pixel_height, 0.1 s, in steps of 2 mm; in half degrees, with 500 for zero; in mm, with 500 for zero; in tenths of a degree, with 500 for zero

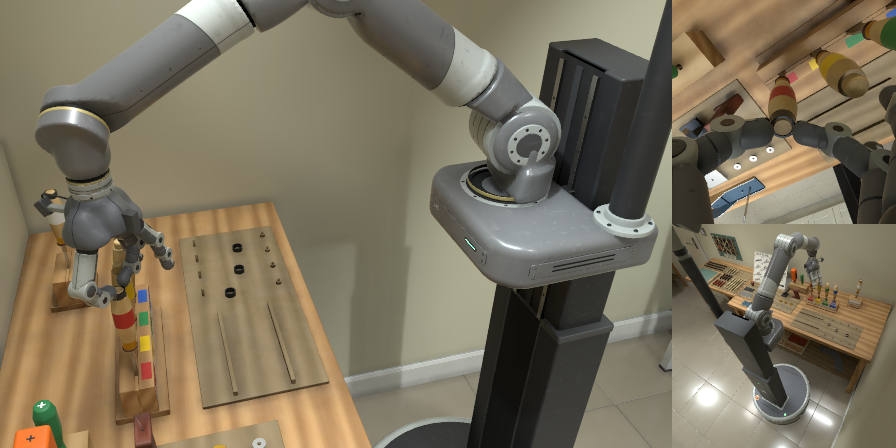R -333 616 778, 2 100 1, 33 -2 95, 15, tips 0 -21 159, 30 93 177, 0 18 161, -30 93 177. Base. Camera 1721, 1 54 84, 100 -1 0

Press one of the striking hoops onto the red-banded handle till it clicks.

R117288553499500500498t500500500i500499500m500499500r500499500 B500500500
